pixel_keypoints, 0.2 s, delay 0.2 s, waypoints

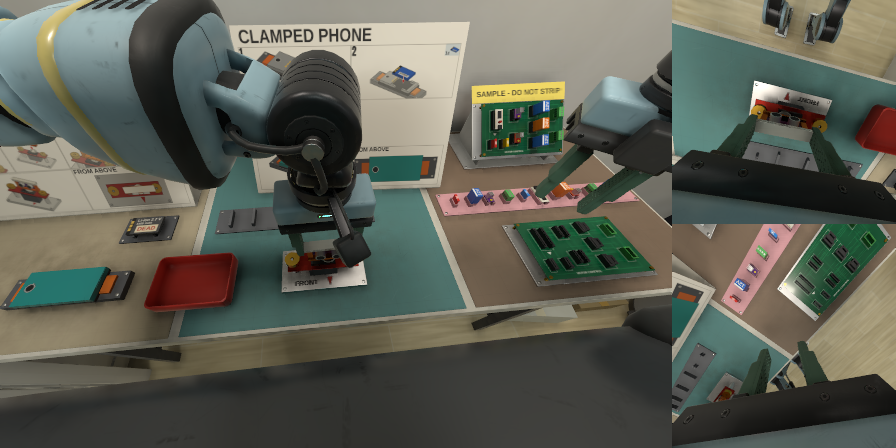R 298 -38 300, 0 56 83, 84 45 -31, 38. L -13 31 357, 0 56 83, -99 9 -6, 72. Base. Camera 406, 0 -56 -83

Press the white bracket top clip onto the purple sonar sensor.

R840316501704441500755469498 L488451512465532510517526507 B500500500
